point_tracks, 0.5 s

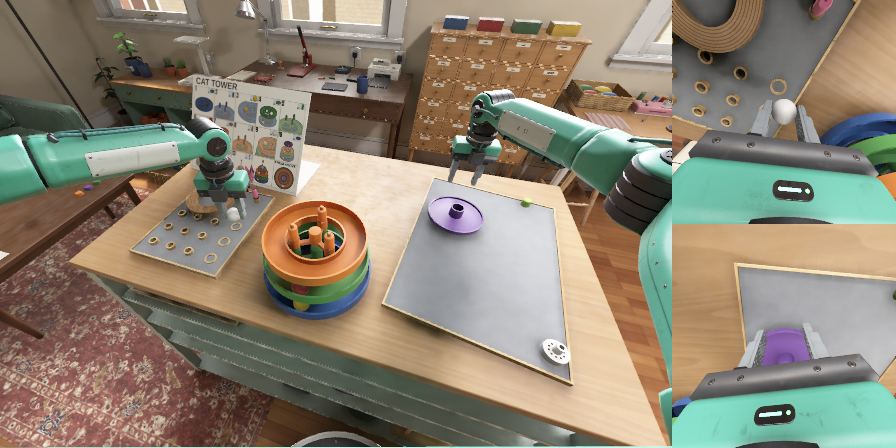R 367 -131 797, -1 69 72, 98 15 -13, 54. L -264 -27 708, -1 69 72, 100 3 -1, 34. Base. Camera 560, 0 -70 -71
0: (477.3, 140.4, 0.711)
1: (448.3, 176.4, 0.802)
2: (474.8, 179.6, 0.792)
10: (219.1, 174.3, 0.622)
11: (243.3, 212.8, 0.708)
12: (222.3, 212.2, 0.709)
base: (0.000, 0.000, 0.000)

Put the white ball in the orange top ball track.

0: (477.3, 140.5, 0.711)
1: (448.3, 176.5, 0.802)
2: (474.9, 179.7, 0.793)
10: (230.8, 162.4, 0.518)
11: (255.6, 210.0, 0.602)
12: (234.4, 207.9, 0.606)
